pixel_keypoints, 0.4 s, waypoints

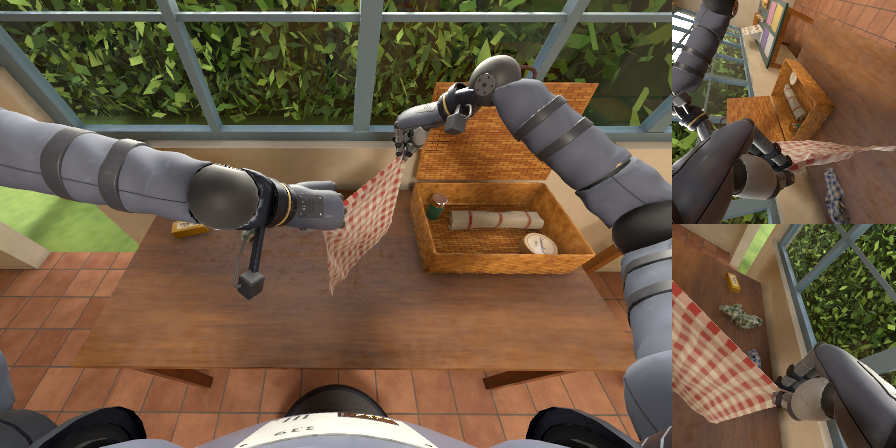R 162 -164 605, 0 54 84, -84 -46 30, 0, tips 16 44 124, 23 54 127, 5 47 125, -12 47 121, -27 49 109. L -25 -4 481, -3 8 100, -100 5 -3, 0, tips 13 -41 125, 21 -49 125, 4 -48 126, -12 -47 122, -27 -49 109. Base. Head 0 52. Camera 799, 0 -62 -79

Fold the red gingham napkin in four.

R566324510560392515552389512t501516493i497485494m500495497r500500500l500500500 L507510448496516461510514461t504480492i498511496m500506497l500500500 B500500500 E499500
